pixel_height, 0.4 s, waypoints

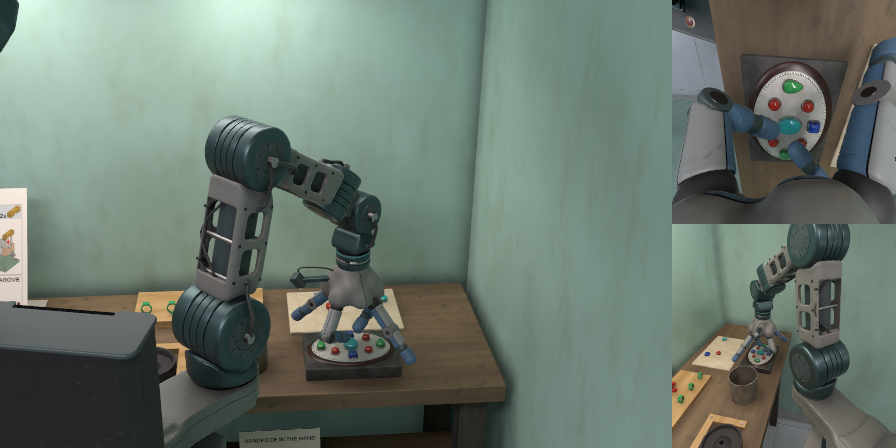R 34 908 1473, 0 100 0, 59 0 81, 20, tips 0 -19 127, 124 0 139, 0 19 127, -124 0 138. Base. Camera 951, 0 42 91, 100 -1 0

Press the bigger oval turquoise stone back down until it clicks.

R350342040500473500499t500500500i500500500m500500500r500500500 B500500500
